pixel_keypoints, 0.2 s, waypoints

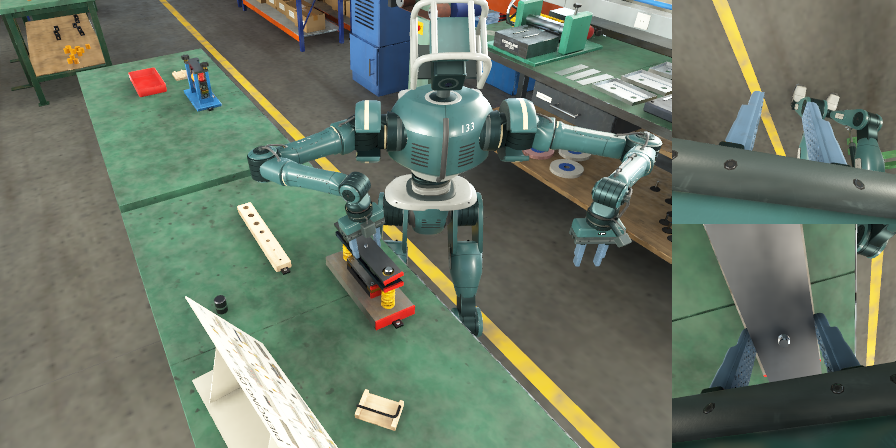R 82 64 1425, 17 73 66, 87 -43 25, 56. L 642 93 1351, 4 79 61, -100 1 4, 40. Base. Camera 1067, -4 -79 -61

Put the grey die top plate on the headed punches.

R525481502519540501540525500 L761497500737553500760553500 B500500500
